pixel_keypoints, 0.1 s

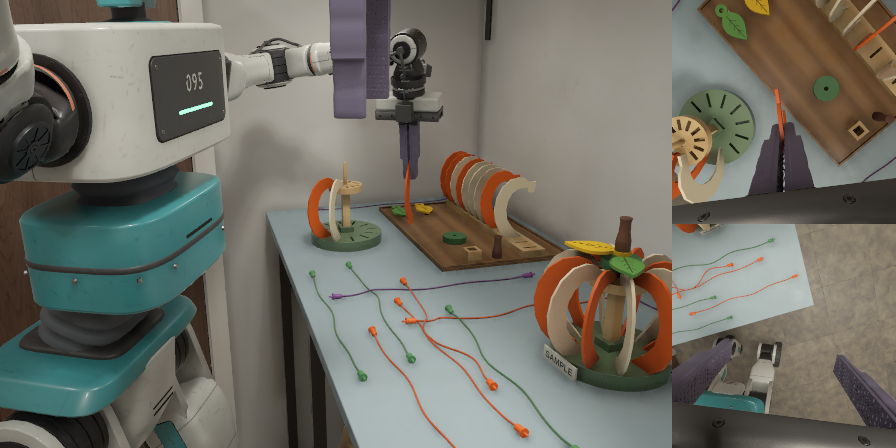R 25 -114 537, 2 95 30, -21 30 -93, 128. L 157 -109 1291, 8 89 45, 93 9 -35, 3. Base. Camera 459, -2 -95 -30

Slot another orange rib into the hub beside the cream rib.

R526110500540293500512319500 L546341492548424496541424491 B500500500
